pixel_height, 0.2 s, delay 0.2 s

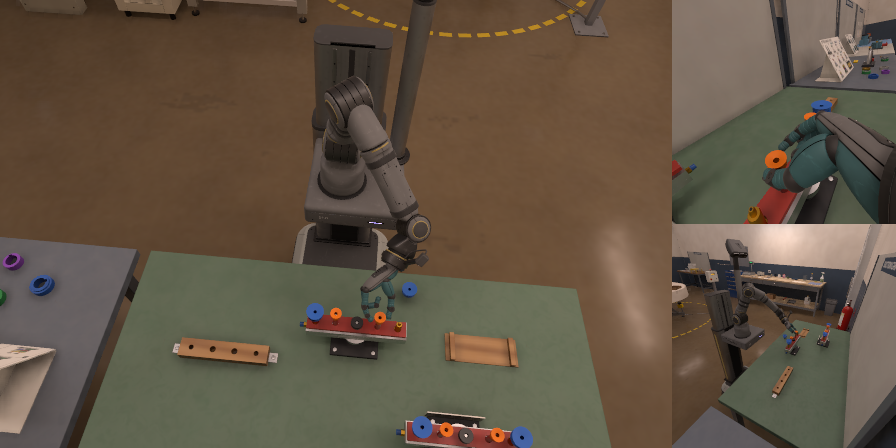R 111 950 371, 14 59 -79, -99 1 -17, 16, tips 13 20 104, 13 60 105, 6 36 63. Base. Camera 1109, 1 84 55, 100 -1 0

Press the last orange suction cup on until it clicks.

R379315158500500500495t500500500i500494500m500500500 B500500500
